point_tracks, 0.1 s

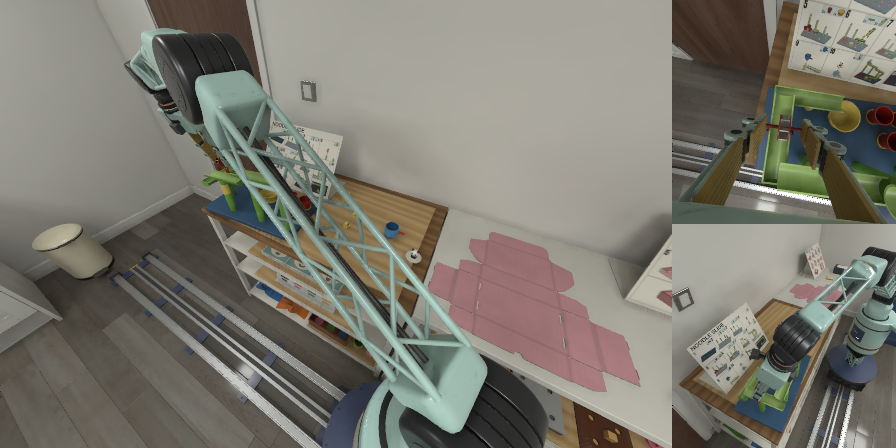R -491 -277 944, 15 48 86, 90 30 -32, 58. Base. Head -20 43. Camera 666, 0 -73 -68
0: (199.5, 133.8, 0.841)
1: (211.8, 155.4, 0.957)
2: (225.4, 159.3, 0.932)
base: (0.000, 0.000, 0.000)
head: (-0.348, 0.752)

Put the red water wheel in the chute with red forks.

0: (199.4, 137.3, 0.849)
1: (212.0, 158.4, 0.965)
2: (225.0, 162.0, 0.941)
